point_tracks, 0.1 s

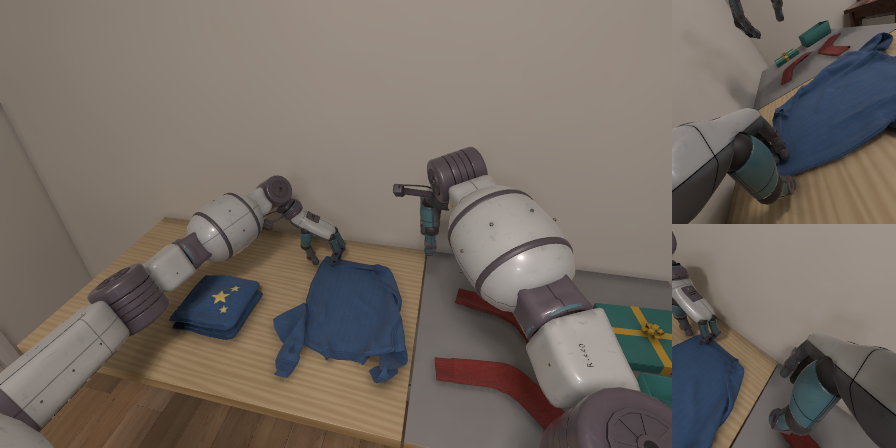R 216 32 901, 3 83 56, 16 -56 82, 56, tips 21 20 153, 30 96 155, 5 96 155. L -36 106 1154, 11 83 55, -99 3 15, 29, tips 22 -33 153, 30 -83 155, 6 -83 154. Camera 752, -4 -83 -56
0: (433.6, 191.5, 0.834)
1: (428.4, 246.4, 0.870)
2: (427.4, 227.3, 0.932)
3: (0.021, 0.020, 0.153)
4: (0.030, 0.096, 0.155)
5: (0.005, 0.096, 0.155)
10: (317.3, 225.3, 1.088)
11: (314.7, 258.6, 1.158)
12: (331.0, 258.4, 1.150)
13: (0.022, -0.033, 0.153)
14: (0.030, -0.083, 0.155)
15: (0.006, -0.083, 0.154)

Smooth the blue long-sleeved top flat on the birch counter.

0: (433.6, 191.5, 0.834)
1: (428.4, 246.4, 0.870)
2: (427.4, 227.4, 0.932)
4: (0.030, 0.095, 0.155)
5: (0.005, 0.096, 0.154)
10: (317.4, 227.0, 1.091)
11: (314.7, 260.2, 1.161)
12: (331.2, 259.9, 1.153)
15: (0.006, -0.084, 0.154)
